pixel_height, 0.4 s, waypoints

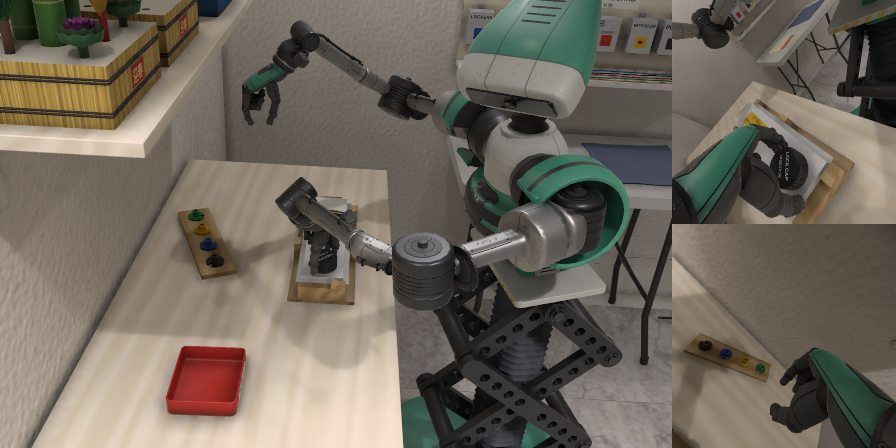R -156 590 1471, -1 100 -1, -99 -1 -16, 17, tips 15 24 124, 15 68 126, 6 43 74, -10 40 66, -21 39 60. L 5 783 1173, -1 100 0, -40 0 -92, 70, tips 15 -4 124, 24 -89 126, 6 -89 126, -10 -40 66, -21 -39 59. Base. Camera 864, 2 51 86, 100 -4 0

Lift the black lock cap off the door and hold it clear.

R259119273t500500500i500500500m500500500r500500500l500500500 L322257081499595500499t500498500i500501500m500502500r500500500l501500499 B500500500
